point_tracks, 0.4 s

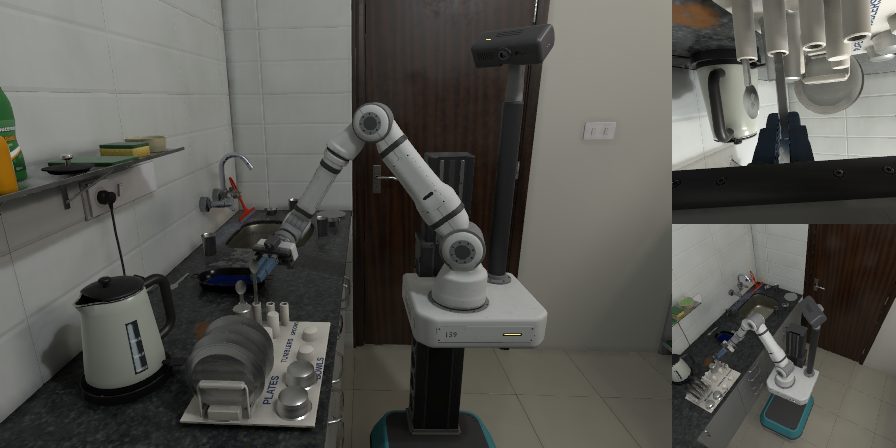R -200 133 1073, -37 58 -73, 92 10 -39, 9. Base. Camera 1419, -2 -96 -29
0: (278.7, 245.9, 1.160)
1: (251.9, 274.1, 1.078)
2: (261.4, 275.8, 1.067)
base: (0.000, 0.000, 0.000)

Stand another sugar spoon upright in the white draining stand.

0: (278.7, 248.2, 1.161)
1: (253.5, 277.0, 1.079)
2: (260.2, 278.2, 1.071)
